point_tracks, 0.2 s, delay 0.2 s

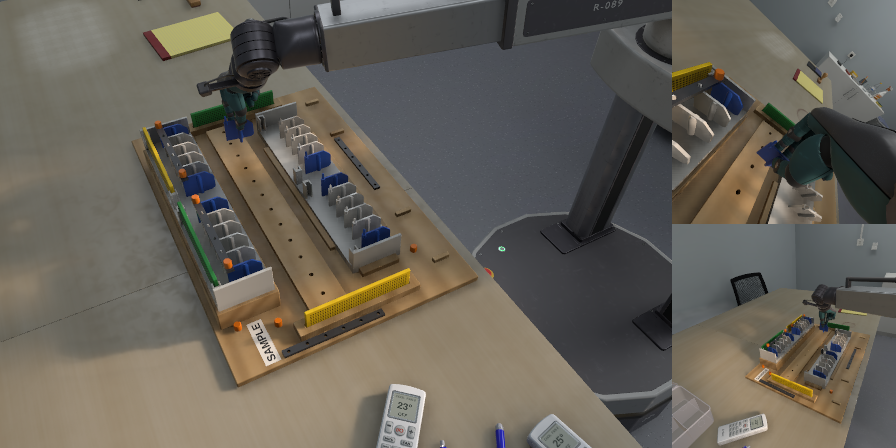R -184 -194 1111, 1 69 73, -45 -64 62, 5, tips 16 40 122, 24 61 123, 6 57 123, -8 30 73, -17 31 64. Base. Camera 774, -1 -69 -73
0: (228.1, 63.4, 1.024)
1: (239.6, 123.3, 1.104)
2: (235.1, 116.3, 1.119)
3: (0.016, 0.040, 0.122)
4: (0.024, 0.061, 0.123)
5: (0.006, 0.057, 0.123)
6: (-0.008, 0.030, 0.073)
7: (-0.017, 0.031, 0.064)
base: (0.000, 0.000, 0.000)

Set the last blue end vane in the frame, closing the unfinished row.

0: (266.4, 42.2, 1.058)
1: (273.9, 100.6, 1.140)
2: (270.0, 95.1, 1.152)
3: (0.015, 0.045, 0.120)
4: (0.023, 0.060, 0.123)
5: (0.006, 0.052, 0.121)
6: (-0.008, 0.030, 0.069)
7: (-0.016, 0.031, 0.063)
